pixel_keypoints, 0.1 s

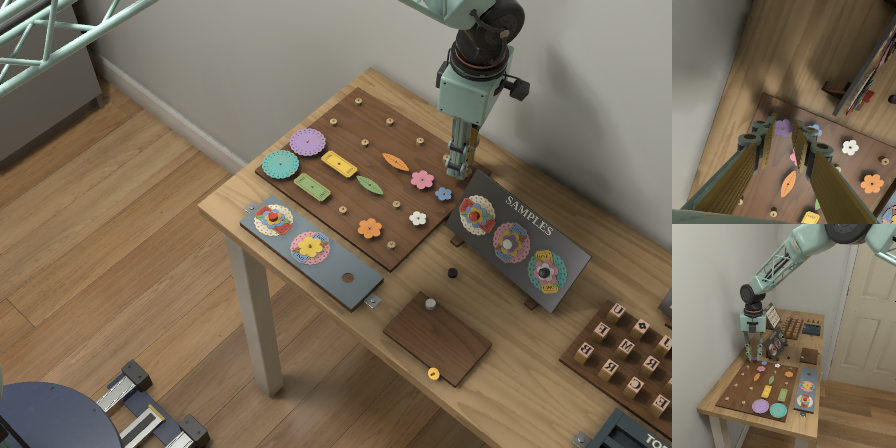R 227 -116 1458, 2 58 82, -46 73 -51, 28. Base. Camera 1185, -1 -58 -81

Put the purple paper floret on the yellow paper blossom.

R608350489607407488596430490 B500500500
